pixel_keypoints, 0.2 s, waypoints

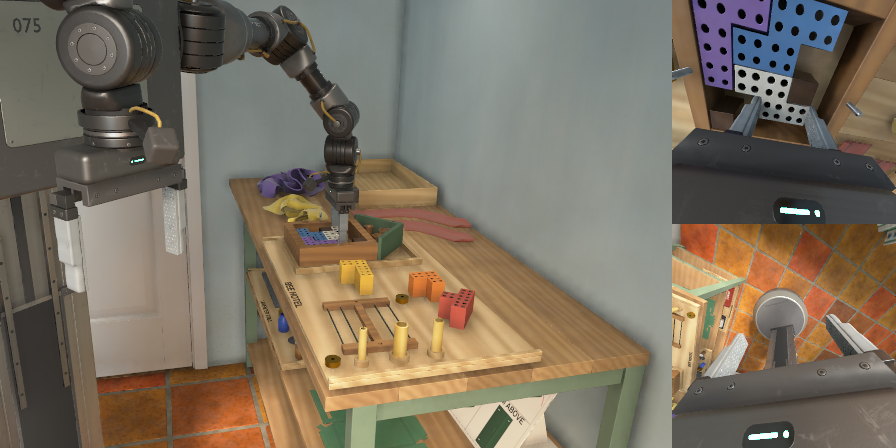R -211 36 627, -3 94 33, -56 26 -79, 110. L 7 19 1543, -3 94 33, -26 -33 91, 58. Base. Camera 593, 3 -94 -33

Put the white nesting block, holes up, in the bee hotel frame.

L503441499497500504507519495 B500500500
